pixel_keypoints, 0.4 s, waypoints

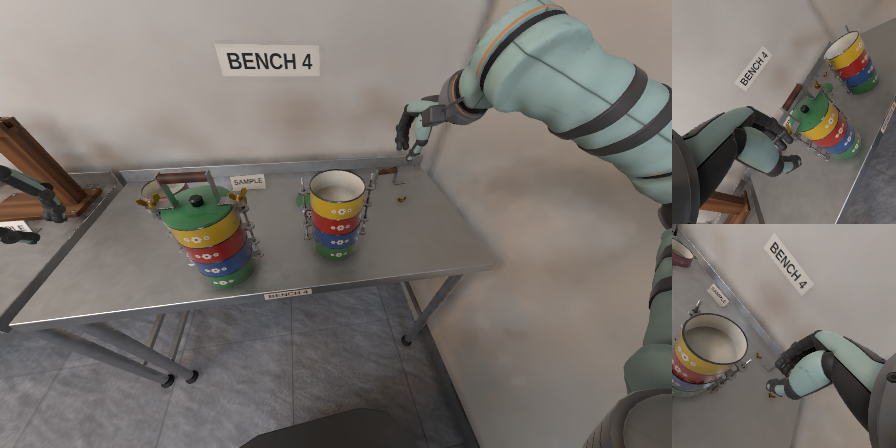R 130 -137 414, -9 57 82, -28 -80 53, 18, tips 13 24 105, 18 55 105, 4 54 105. L -356 1 269, 1 57 82, -23 80 -55, 18, tips 13 -24 104, 18 -54 105, 4 -54 105. Base. Camera 524, 3 -70 -71

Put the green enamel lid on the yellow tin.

R598282503574399498563378505t500500500i500500500m500499500 L093367504189520498222479507t500500500i500500500m499500500 B529467574
